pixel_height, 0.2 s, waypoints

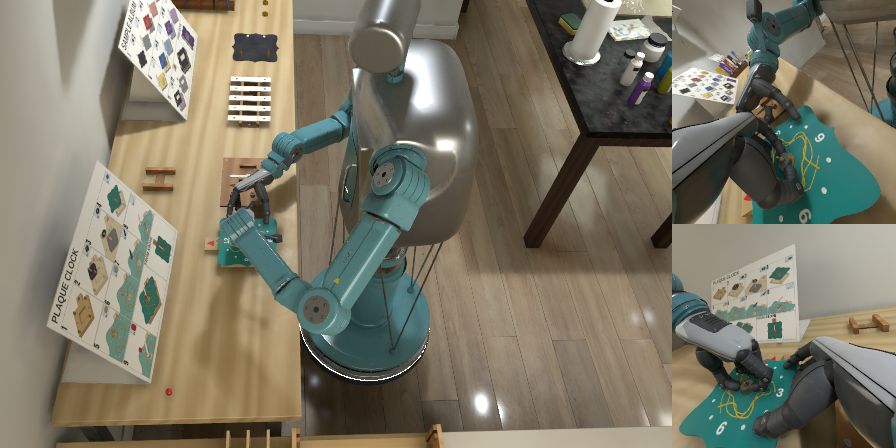R -125 1297 997, 4 55 -83, -100 0 -5, 51, tips 17 -1 124, 16 95 126, 5 35 76. L -121 1310 935, 1 100 -1, 14 -1 -99, 12, tips 19 -28 107, 19 -64 108, 7 -45 62. Base. Camera 1333, 7 79 61, 100 -8 0

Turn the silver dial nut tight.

R247219032501500499499t497500500i499499500m500500500 L246240024501446501501t500501500i500499500m500501501
